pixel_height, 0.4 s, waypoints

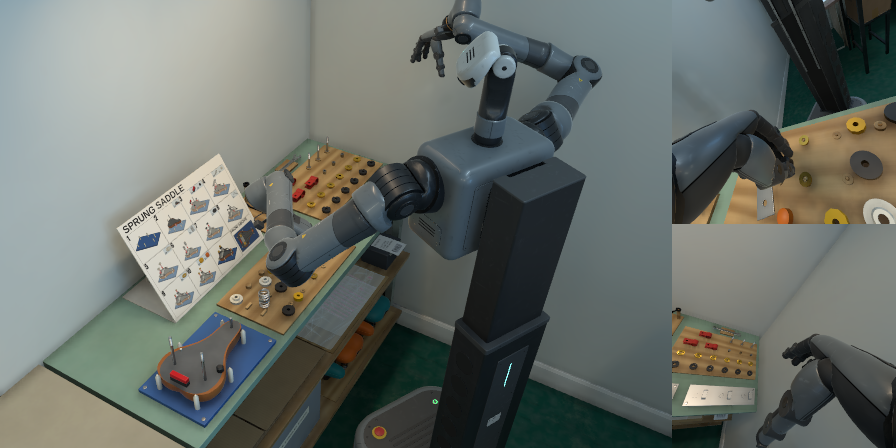R 299 790 1778, 0 100 0, -54 0 84, 96, tips 17 -13 122, 29 106 123, 6 107 125, -18 107 121. L -69 1216 1407, -1 100 -1, -100 -1 4, 8, tips 17 -36 123, 25 -59 125, 6 -61 125, -13 -41 57. Base. Camera 1287, 2 62 79, 100 -3 0

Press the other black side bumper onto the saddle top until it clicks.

R428064498500500500500 L275266085500500500492t504472487i499516493m500516492r500499499 B500500500
